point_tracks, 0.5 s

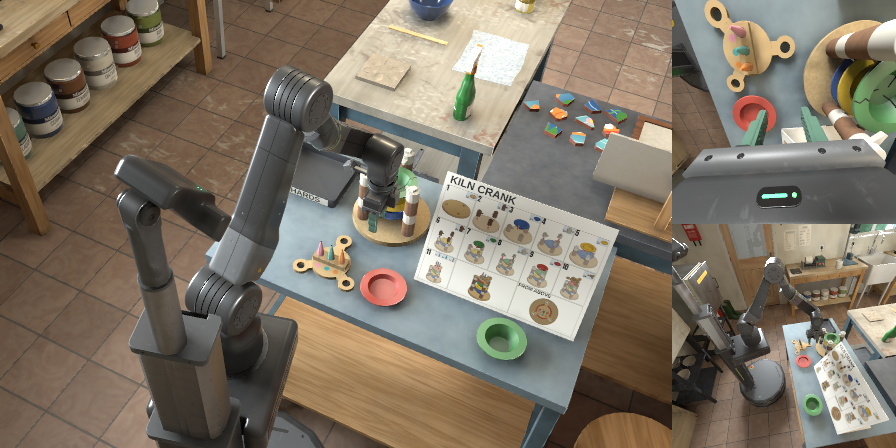R 104 -10 1861, -3 67 74, 43 -66 61, 48. Base. Camera 1531, 3 -66 -75
0: (380.1, 185.5, 1.771)
1: (371.0, 228.2, 1.840)
2: (381.7, 210.4, 1.881)
base: (0.000, 0.000, 0.000)

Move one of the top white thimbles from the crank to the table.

0: (373.0, 136.4, 1.779)
1: (364.1, 180.6, 1.848)
2: (374.9, 163.9, 1.890)
